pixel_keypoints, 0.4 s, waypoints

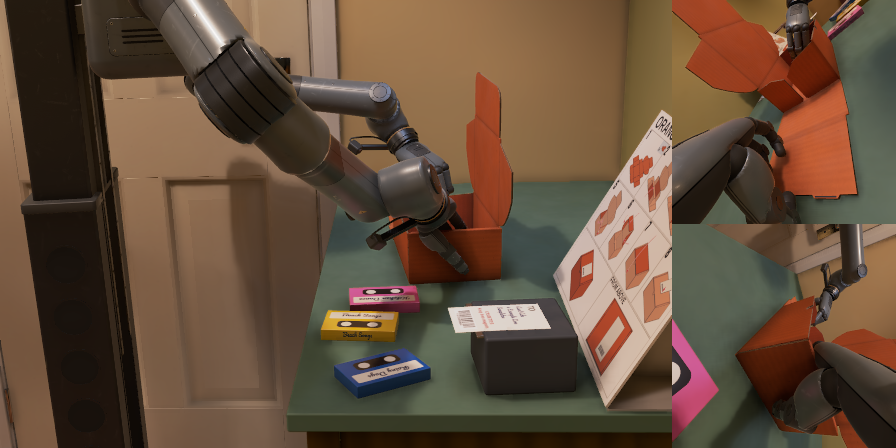R 193 62 1465, 57 74 35, -8 -37 93, 4, tips 16 37 123, 24 56 124, 6 57 124, -14 59 120. L 186 -27 1818, 26 94 20, -52 -4 85, 27, tips 15 -16 109, 27 -75 109, 6 -44 75, -13 -40 67. Base. Camera 544, -4 -95 -31

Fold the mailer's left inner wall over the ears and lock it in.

R581479501623568503619560500t504523490i499487495m500492497r500499500 L578374494588464491601462493t504497499i501500500m500500500r500500500 B500500500
